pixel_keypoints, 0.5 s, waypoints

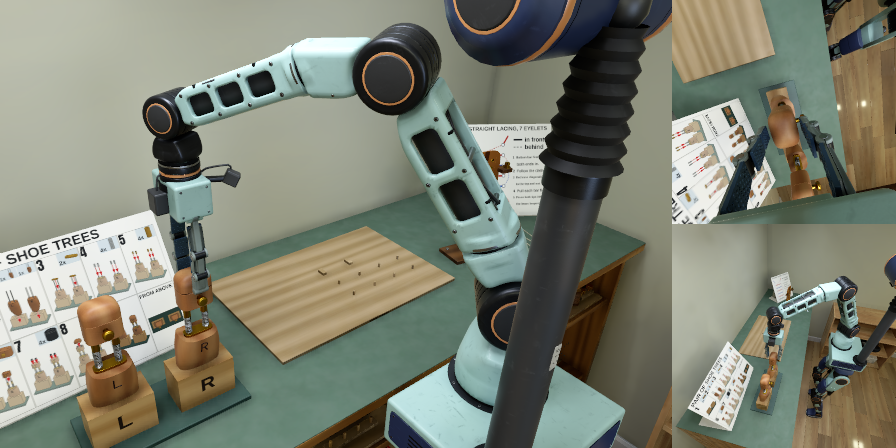R -249 83 944, -3 89 46, 61 38 -69, 55. Base. Camera 811, 3 -88 -47

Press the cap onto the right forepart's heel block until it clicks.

R348463491345543493365574489 B500500500
